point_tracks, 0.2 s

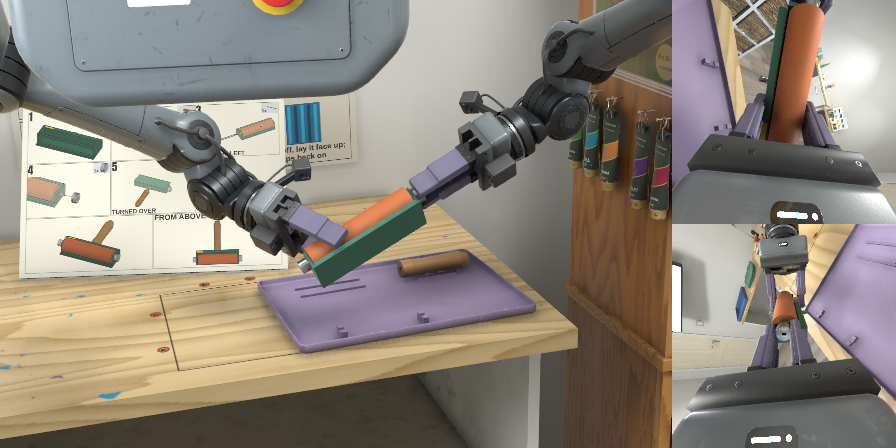R 113 -44 1366, -84 53 -11, 18 47 87, 21. L 5 31 1357, 80 38 -47, -22 -53 -82, 52. Base. Camera 1444, -4 -94 -33
0: (499.3, 141.3, 1.379)
1: (420.9, 181.5, 1.348)
2: (424.3, 197.0, 1.384)
10: (267.4, 211.7, 1.413)
11: (332.8, 232.4, 1.327)
12: (345.0, 261.2, 1.386)
base: (0.000, 0.000, 0.000)

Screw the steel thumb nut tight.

0: (498.9, 140.7, 1.378)
1: (417.4, 178.3, 1.356)
2: (427.0, 199.0, 1.374)
10: (263.6, 205.1, 1.400)
11: (336.3, 240.7, 1.343)
12: (340.0, 251.0, 1.372)
